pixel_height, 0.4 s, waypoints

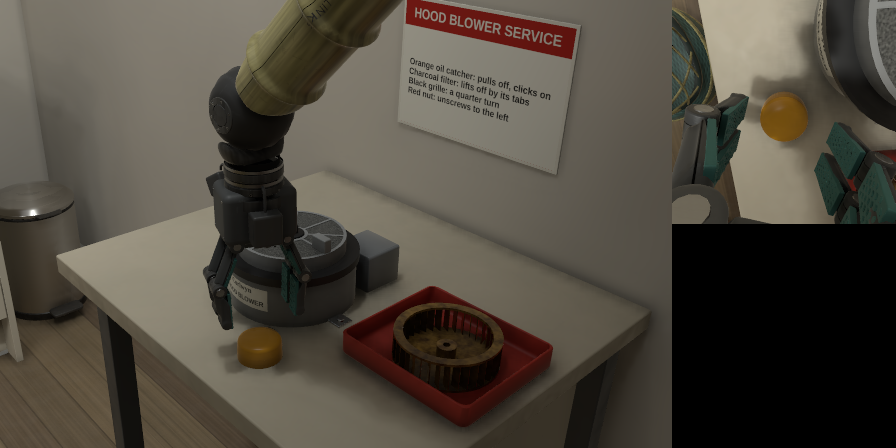R -80 457 732, 0 100 0, 93 0 37, 72. Camera 532, 1 44 90, 100 -2 0

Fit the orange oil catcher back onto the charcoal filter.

R257308066500500500500
